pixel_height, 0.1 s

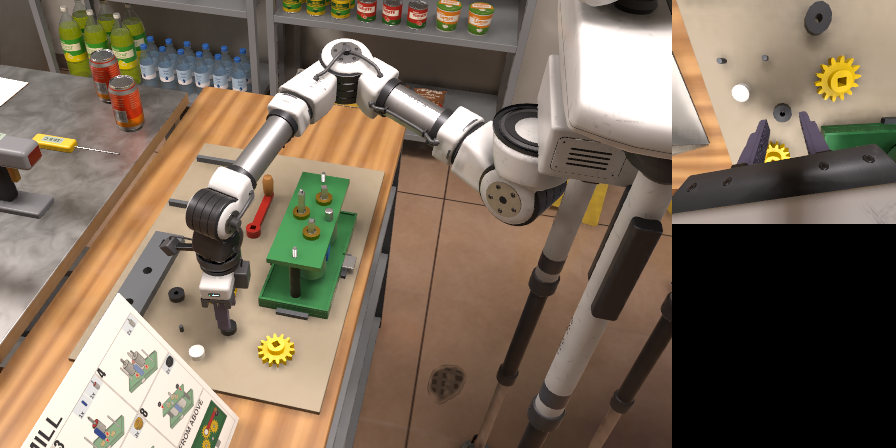R -164 874 714, 0 100 0, 5 0 100, 42. Base. Camera 938, 2 68 73, 100 -3 0

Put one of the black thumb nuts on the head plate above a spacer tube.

R226318042500500500500 B500500500
